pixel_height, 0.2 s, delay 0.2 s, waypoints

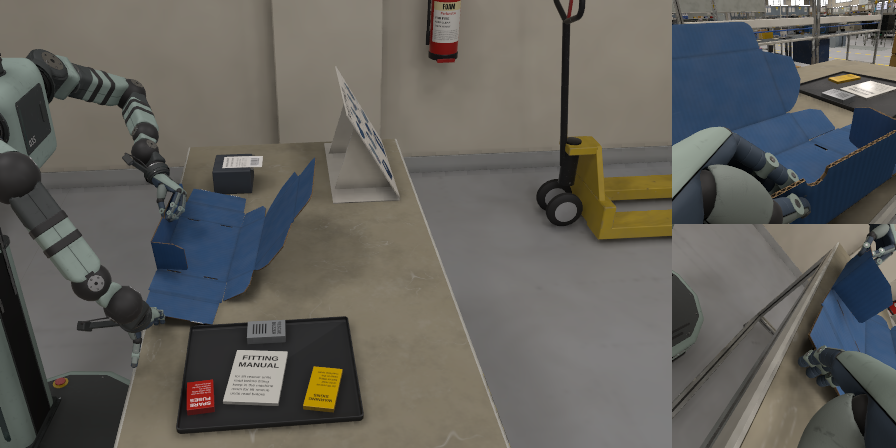R -410 961 1162, -1 100 0, 3 0 100, 81, tips 13 -28 92, 18 107 92, 3 108 93, -11 108 90. L -429 875 1553, -10 68 -72, -98 6 19, 0, tips 12 -33 104, 18 -43 106, 4 -43 104, -10 -40 100. Base. Camera 975, -1 50 86, 100 1 0

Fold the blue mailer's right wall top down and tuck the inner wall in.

R147337011500501499500t500500500i500500500m500500500r500500500 L166216099500500501500t499465479i496529482m500503499r501506497 B500500500
